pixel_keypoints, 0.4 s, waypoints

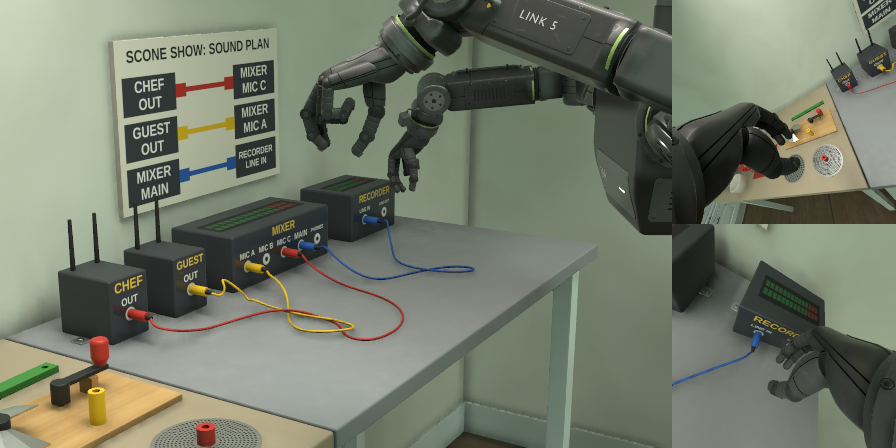R 143 -77 2015, 10 99 4, -59 3 81, 25, tips 13 21 104, 19 58 106, 5 58 105, -8 34 55, -18 33 50. L 5 -89 1074, -17 95 28, 96 22 -16, 25, tips 13 -20 104, 20 -58 105, 6 -58 105, -8 -34 55, -18 -32 50. Base. Camera 533, -1 -97 -25

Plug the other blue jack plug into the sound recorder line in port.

R581335483590424491573423488t500500500i500500500m500501500r500500500l501500499 L522214500525384500482370500t500500500i500500500m500500500r500500499l500500500 B500500500
